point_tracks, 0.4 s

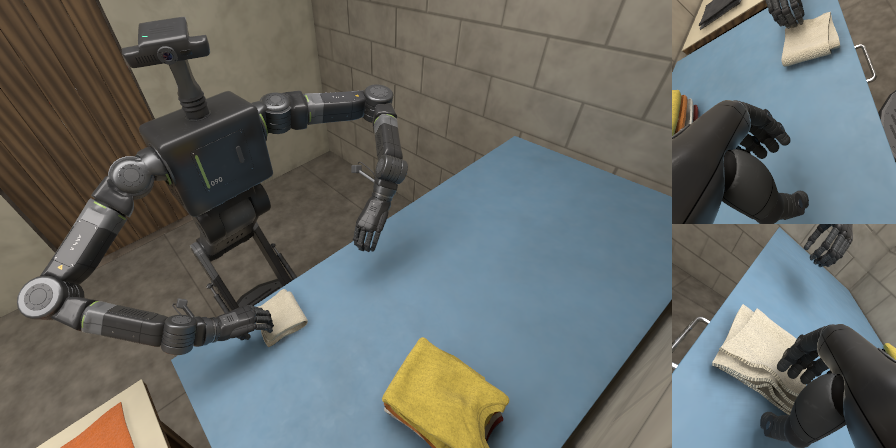R -220 287 1000, 33 56 76, 77 -63 12, 46, tips 15 16 124, 21 77 125, 4 77 125, -13 78 121, -27 80 109. L 90 41 1097, 3 67 74, 54 -64 56, 52, tips 15 -13 124, 21 -80 125, 4 -81 125, -13 -80 122, -27 -83 109. Base. Camera 1712, -9 -72 -69
0: (230.8, 311.1, 0.908)
1: (245.2, 335.4, 0.996)
2: (264.4, 319.5, 1.004)
3: (0.015, 0.016, 0.124)
4: (0.021, 0.077, 0.125)
5: (0.004, 0.077, 0.125)
6: (-0.013, 0.078, 0.121)
7: (-0.027, 0.080, 0.109)
10: (366.3, 208.6, 1.008)
11: (370.8, 228.9, 1.117)
12: (359.1, 244.6, 1.077)
13: (0.015, -0.013, 0.124)
14: (0.021, -0.080, 0.125)
15: (0.004, -0.081, 0.125)
16: (-0.013, -0.080, 0.122)
17: (-0.027, -0.083, 0.109)
base: (0.000, 0.000, 0.000)

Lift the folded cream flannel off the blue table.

0: (225.7, 310.7, 0.900)
1: (237.5, 336.9, 0.984)
2: (258.3, 322.6, 0.994)
10: (353.9, 217.7, 0.994)
11: (361.6, 237.4, 1.101)
12: (346.5, 252.3, 1.067)
